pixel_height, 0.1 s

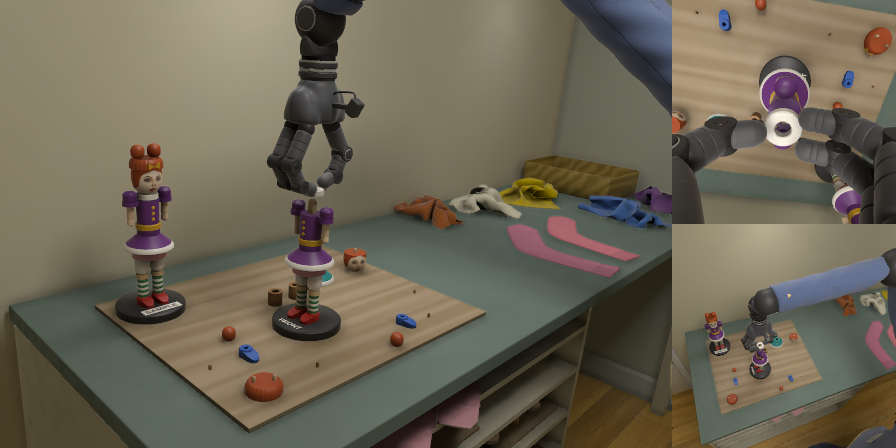R -24 237 944, 0 100 1, -65 1 -76, 25, tips 0 -26 159, 15 21 160, -15 21 160. Camera 488, 2 30 95, 100 -6 0

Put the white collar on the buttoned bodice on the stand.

R312191248500500500485t500503499i500497499m500497499
